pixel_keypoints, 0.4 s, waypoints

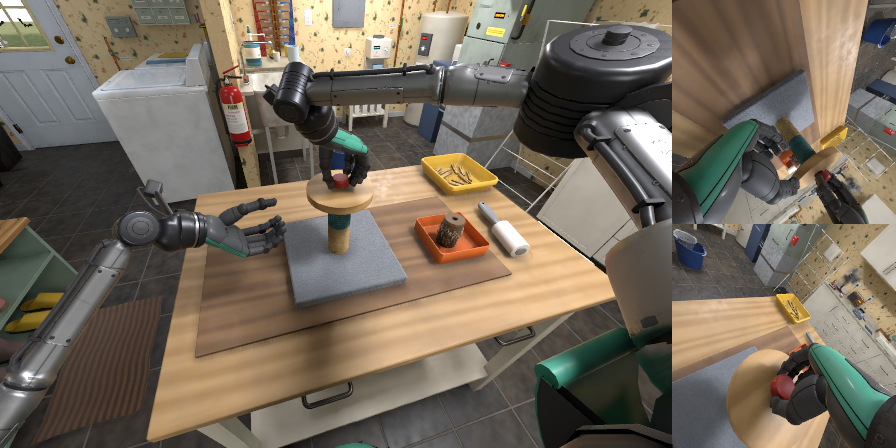R 7 -97 562, -1 74 67, 75 -44 50, 30, tips 15 24 124, 22 69 126, 4 70 126, -13 64 121, -28 66 110. L -127 -22 520, 86 -42 29, -2 -59 -80, 42, tips 15 -18 124, 21 -75 125, 4 -75 125, -13 -76 122, -27 -77 109. Base. Head -19 40. Camera 554, 1 -74 -67

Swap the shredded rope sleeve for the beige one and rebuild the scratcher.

R503350499490436510515430487t499499500i500501500m500501500r500501500l500501500 L378521499433467499440496499t500500500i500500500m500500500r500500500l500500500 B500500500 E500500
